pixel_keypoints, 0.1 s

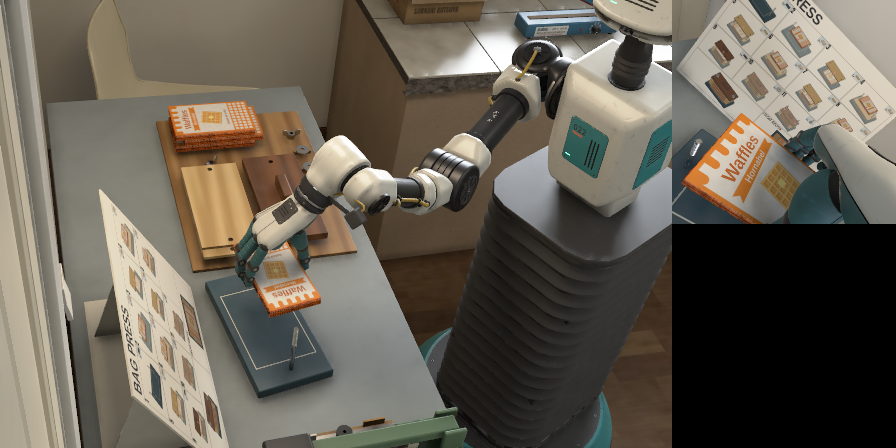R -101 79 1531, -11 73 67, -90 22 -39, 89, tips 15 -5 125, 21 99 125, 4 98 126, -13 98 122, -28 94 107. Base. Camera 1251, 12 -74 -67

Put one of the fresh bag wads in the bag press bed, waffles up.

R441499507460566505410586508t499515502i500492501m500495500r500497501l500503499 B500500500
